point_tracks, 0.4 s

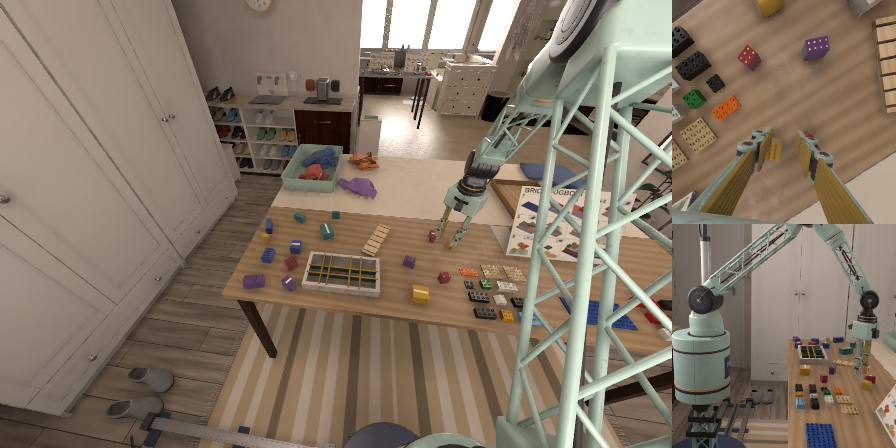R 479 54 982, -2 74 67, -64 -52 56, 45. Base. Camera 783, 0 -74 -67
0: (456.7, 214.2, 0.902)
1: (453.4, 239.9, 0.964)
2: (439.5, 231.6, 1.000)
base: (0.000, 0.000, 0.000)

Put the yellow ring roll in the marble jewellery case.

0: (465.1, 212.6, 0.910)
1: (461.4, 238.1, 0.972)
2: (448.0, 229.5, 1.011)
